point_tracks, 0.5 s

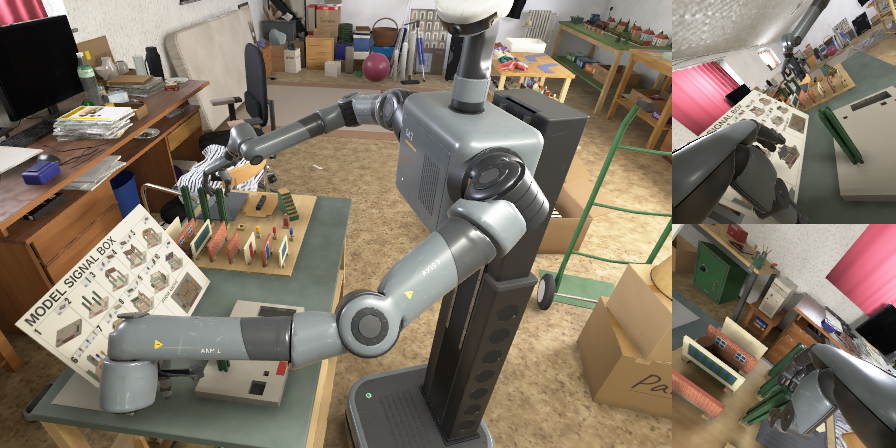R -392 -107 1335, -2 82 57, -99 -9 9, 32, tips 17 23 123, 26 71 124, 6 71 124, -13 41 67. L -338 274 786, -10 65 75, 34 73 -59, 96, tips 17 13 122, 29 -106 123, 6 -107 125, -18 -107 121. Base. Camera 829, 1 -82 -57
0: (212.4, 158.2, 1.267)
1: (225.5, 191.6, 1.333)
2: (210.5, 190.4, 1.338)
3: (0.017, 0.023, 0.123)
4: (0.026, 0.071, 0.124)
5: (0.006, 0.071, 0.124)
6: (-0.013, 0.041, 0.067)
10: (148.4, 335.4, 0.696)
11: (166.3, 390.9, 0.752)
12: (161.0, 335.5, 0.820)
13: (0.017, 0.013, 0.122)
14: (0.029, -0.106, 0.123)
15: (0.006, -0.107, 0.125)
16: (-0.018, -0.107, 0.121)
base: (0.000, 0.000, 0.000)

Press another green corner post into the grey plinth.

0: (212.3, 158.1, 1.267)
1: (223.4, 191.3, 1.333)
2: (212.5, 190.4, 1.337)
3: (0.017, 0.028, 0.123)
4: (0.025, 0.064, 0.124)
5: (0.006, 0.062, 0.124)
10: (148.4, 335.5, 0.695)
11: (166.2, 391.0, 0.752)
12: (160.9, 335.6, 0.820)
